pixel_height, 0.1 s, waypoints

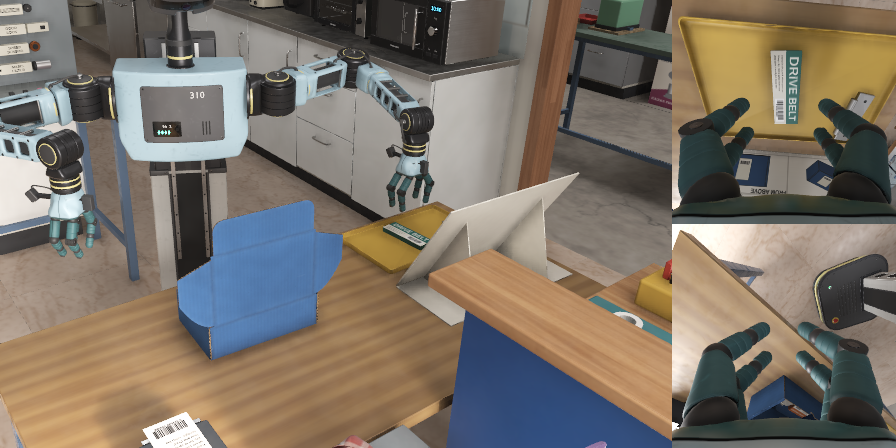R -529 731 1290, 0 100 0, 15 0 99, 28, tips 19 -22 131, 19 22 131, -19 22 131, -19 -22 131. L 221 772 1664, 0 100 -1, 75 1 66, 71, tips 19 44 131, 19 -44 131, -19 -44 131, -19 44 131. Base. Camera 890, 2 45 89, 100 -3 0

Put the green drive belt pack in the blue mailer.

R075245160500501500501t500500500i500499500m500500500r500500500 L408211083500500500502t500501500i500499500m500499500r500501500 B500500500
